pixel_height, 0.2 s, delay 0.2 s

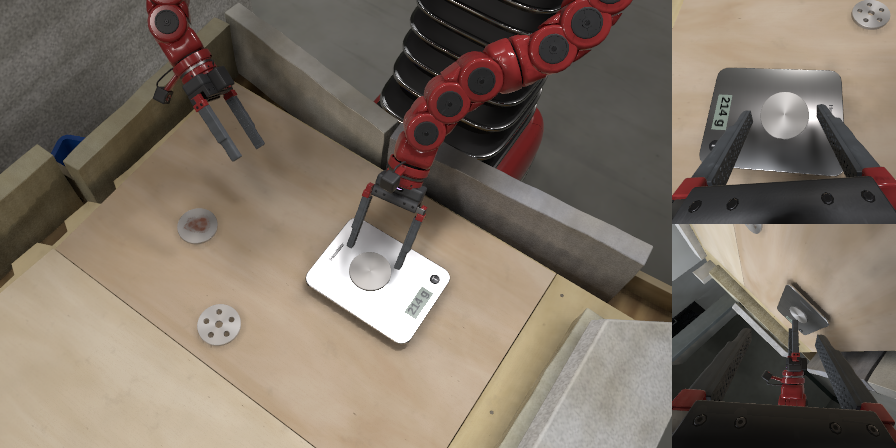R -142 923 667, 54 51 -68, 33 61 72, 80. L 84 1031 523, -30 76 -58, -89 -1 45, 80. Camera 1106, 1 87 49, 100 -1 0

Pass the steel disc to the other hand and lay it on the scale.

R245146183500500500500 L387220119500500499500
